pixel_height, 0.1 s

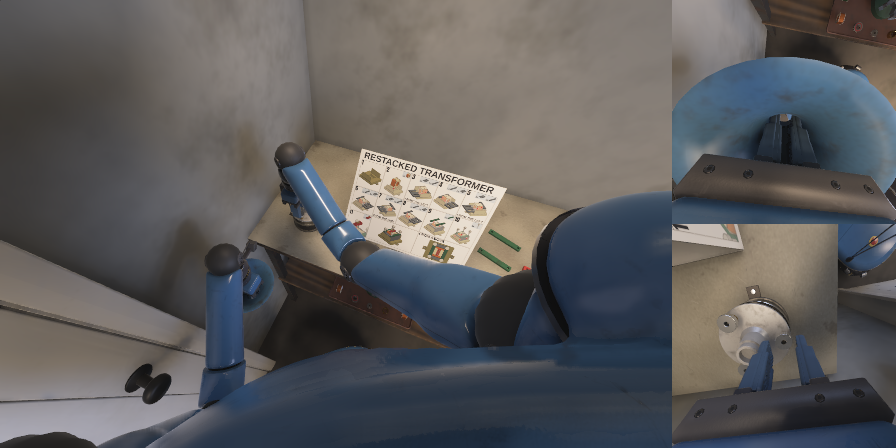R -118 675 492, -1 100 0, -38 0 -93, 32. L -249 745 240, 0 100 0, 92 0 -40, 13. Base. Head -17 57. Camera 798, 0 84 54, 100 0 0

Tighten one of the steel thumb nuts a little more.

R299211108500500500500 L251291054500500500505 B500500500
